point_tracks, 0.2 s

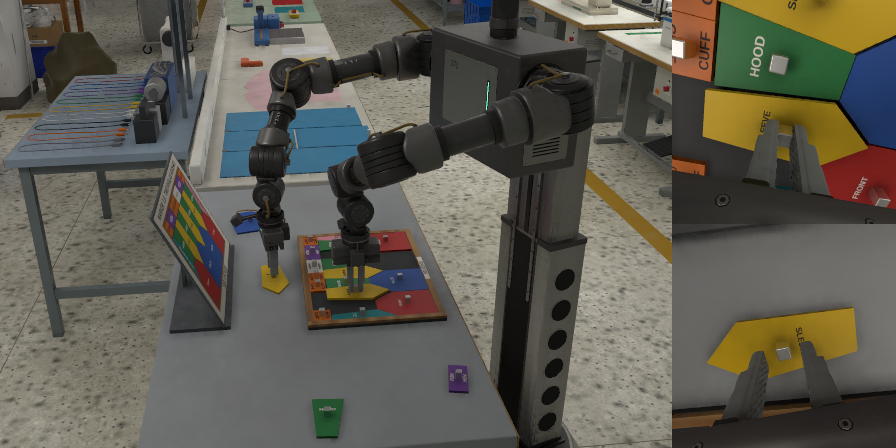R -161 109 1944, 1 90 43, -22 -41 88, 31. L 48 151 1848, 2 91 42, 99 -6 8, 12. Base. Camera 955, -2 -91 -42
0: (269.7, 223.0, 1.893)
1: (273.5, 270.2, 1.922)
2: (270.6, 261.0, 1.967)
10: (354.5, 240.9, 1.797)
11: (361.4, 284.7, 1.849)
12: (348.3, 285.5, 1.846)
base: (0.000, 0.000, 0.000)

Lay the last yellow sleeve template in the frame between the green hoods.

0: (270.0, 227.6, 1.899)
1: (273.7, 274.6, 1.927)
2: (270.8, 265.3, 1.972)
10: (355.5, 243.0, 1.800)
11: (359.9, 286.8, 1.852)
12: (351.7, 287.3, 1.850)
base: (0.000, 0.000, 0.001)
